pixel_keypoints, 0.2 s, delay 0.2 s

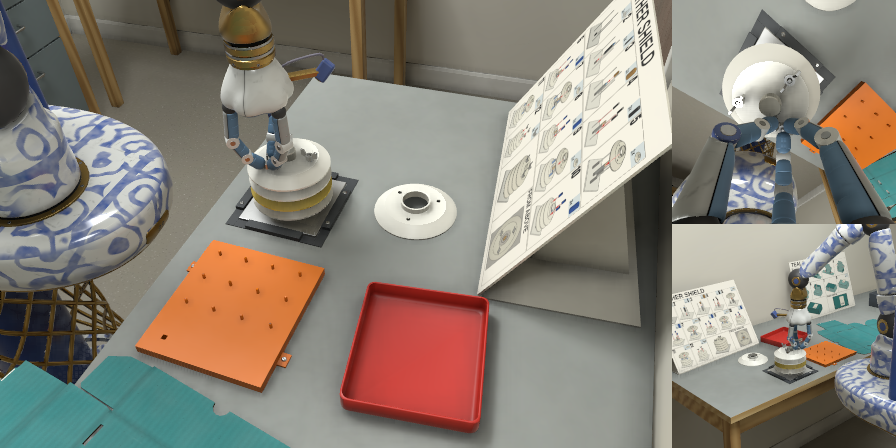R -93 -92 843, 6 73 69, -25 68 -69, 9, tips 0 -16 146, 7 4 148, -11 6 147. Base. Camera 614, -6 -72 -69

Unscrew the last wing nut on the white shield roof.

R418285502426395497435404507t500505498i494496495m510495495 B500500500
